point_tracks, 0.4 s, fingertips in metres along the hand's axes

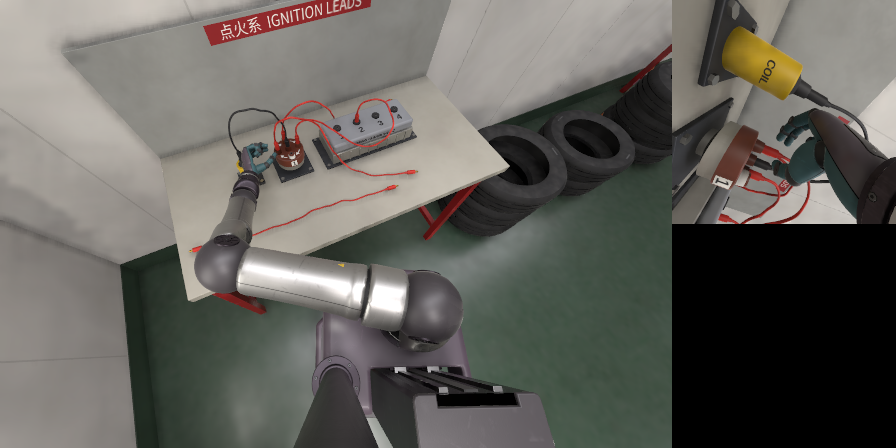R -235 -253 896, 63 -61 48, -76 -61 22, 30, tips 14 24 124, 24 69 125, 6 69 125, -10 41 62, -22 40 57. Base. Camera 834, 0 -43 -90
0: (240.6, 168.5, 0.839)
1: (273.1, 154.8, 0.890)
2: (263.2, 147.1, 0.901)
3 thumb: (0.014, 0.024, 0.124)
4 index: (0.024, 0.069, 0.125)
5 middle: (0.006, 0.069, 0.125)
6 ring: (-0.010, 0.041, 0.062)
7 little: (-0.022, 0.040, 0.057)
base: (0.000, 0.000, 0.000)

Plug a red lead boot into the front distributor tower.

0: (218.1, 182.5, 0.756)
1: (257.0, 174.3, 0.825)
2: (247.9, 165.9, 0.839)
3 thumb: (0.014, 0.025, 0.124)
4 index: (0.024, 0.068, 0.125)
6 ring: (-0.010, 0.041, 0.064)
7 little: (-0.022, 0.040, 0.058)
